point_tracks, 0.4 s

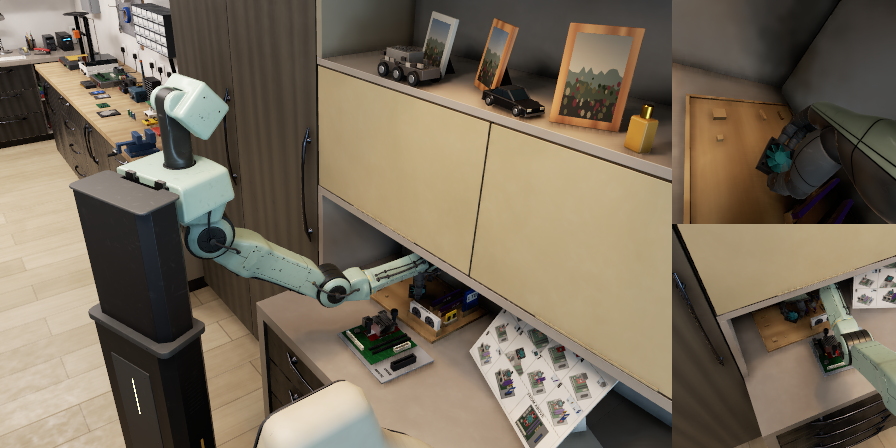R 283 221 1914, -4 83 56, 17 -55 82, 53, tips 19 20 149, 30 91 150, 8 92 150, -13 51 68. Base. Camera 1148, 1 -88 -47
0: (421.8, 259.9, 1.846)
1: (416.8, 294.3, 1.884)
2: (417.8, 280.7, 1.944)
3: (0.019, 0.020, 0.149)
4: (0.030, 0.091, 0.150)
5: (0.008, 0.092, 0.150)
6: (-0.013, 0.051, 0.068)
base: (0.000, 0.000, 0.000)

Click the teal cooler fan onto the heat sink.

0: (416.2, 258.6, 1.823)
1: (412.2, 290.3, 1.878)
2: (416.5, 278.8, 1.919)
3: (0.022, 0.057, 0.139)
4: (0.029, 0.073, 0.146)
5: (0.008, 0.074, 0.145)
